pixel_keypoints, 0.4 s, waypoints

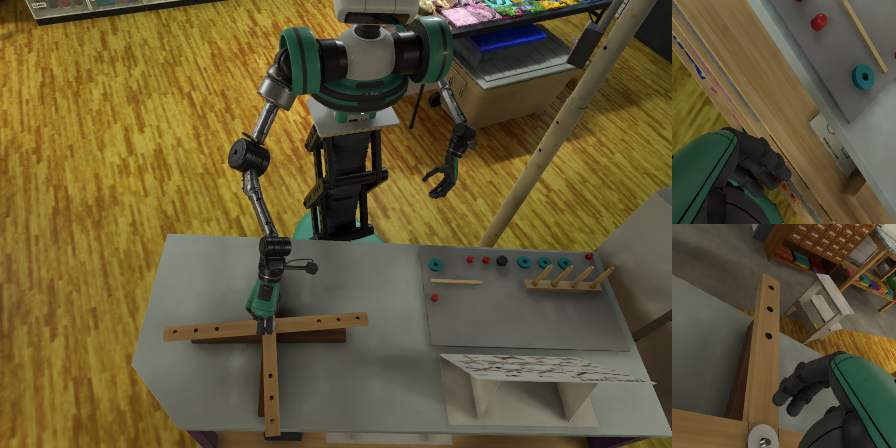R -176 256 1173, -8 60 80, -24 77 -60, 47, tips 14 15 124, 24 77 126, 6 77 125, -10 41 60, -22 41 53. L 329 -129 1531, -86 51 6, -49 -80 -34, 52, tips 15 -13 124, 21 -80 125, 4 -81 125, -12 -80 121, -27 -83 110. Base. Camera 2077, 8 -59 -80

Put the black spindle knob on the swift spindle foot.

R483600510482613511479650508t501500500i499502500m500502500r500500504l501498506 L622418500t500501500i500500500m500499500r500500500l500501500 B500500500
